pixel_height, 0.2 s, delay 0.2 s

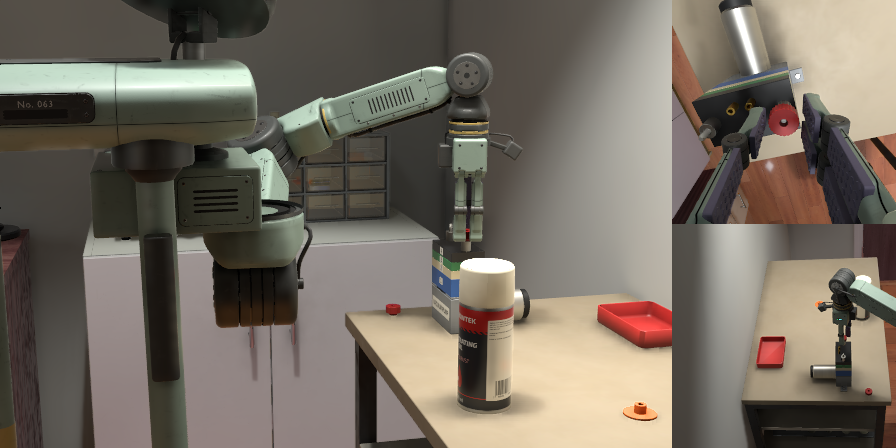R 210 308 1484, 0 100 0, -4 0 -100, 32. Base. Camera 486, 0 20 98, 100 1 0

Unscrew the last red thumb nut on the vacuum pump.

R465226178500602500500
